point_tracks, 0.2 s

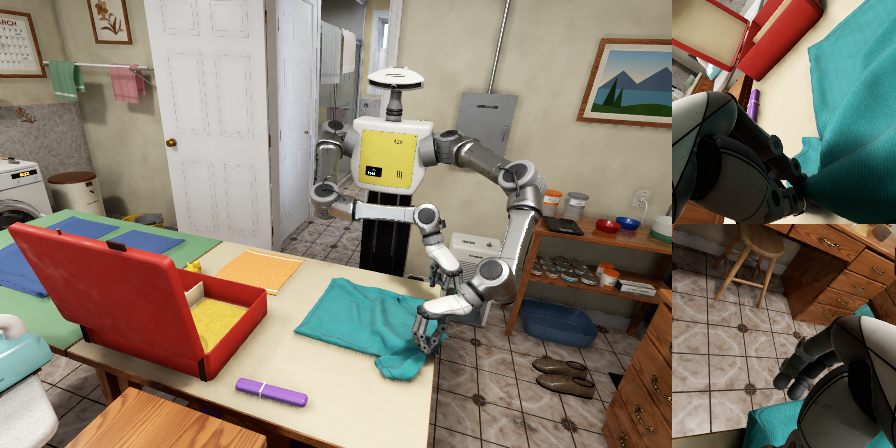R 325 199 1071, -10 88 46, 58 42 -69, 49, tips 13 18 133, 25 83 135, 7 83 135, -11 43 71. L 219 295 853, -22 96 16, 98 21 4, 0, tips 17 -41 135, 28 -55 136, 6 -56 137, -11 -51 131. Base. Camera 1497, 4 -92 -40
0: (450.7, 255.1, 1.016)
1: (432.3, 281.9, 1.095)
2: (450.1, 294.3, 1.047)
3: (0.013, 0.018, 0.133)
4: (0.025, 0.083, 0.135)
5: (0.007, 0.083, 0.135)
6: (-0.011, 0.043, 0.071)
10: (437.4, 297.9, 0.833)
11: (428.5, 344.3, 0.853)
12: (420.6, 342.7, 0.852)
13: (0.017, -0.041, 0.135)
14: (0.028, -0.055, 0.136)
15: (0.006, -0.056, 0.137)
16: (-0.011, -0.051, 0.131)
base: (0.000, 0.000, 0.000)

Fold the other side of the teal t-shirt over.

0: (450.9, 254.6, 1.014)
1: (432.3, 281.3, 1.094)
2: (450.3, 293.8, 1.046)
3: (0.013, 0.018, 0.134)
4: (0.026, 0.083, 0.135)
5: (0.006, 0.083, 0.135)
10: (437.4, 297.9, 0.833)
11: (428.5, 344.4, 0.853)
12: (420.6, 342.7, 0.852)
13: (0.020, -0.066, 0.125)
14: (0.022, -0.041, 0.130)
15: (0.006, -0.048, 0.132)
